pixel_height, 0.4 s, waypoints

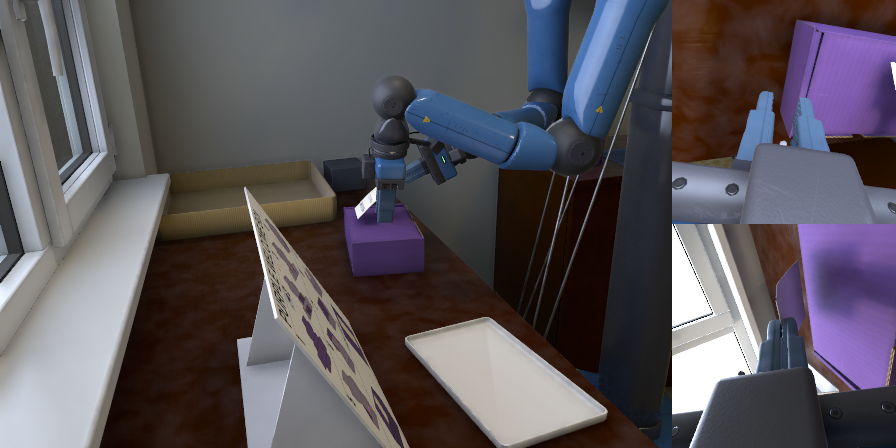R 113 343 1193, -91 42 -5, 42 91 2, 0. L 73 352 1014, -8 98 21, -4 -21 98, 20. Base. Camera 503, -2 34 94, 100 5 0

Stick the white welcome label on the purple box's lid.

R395182153500500500501 L383211151500500500515 B500500500
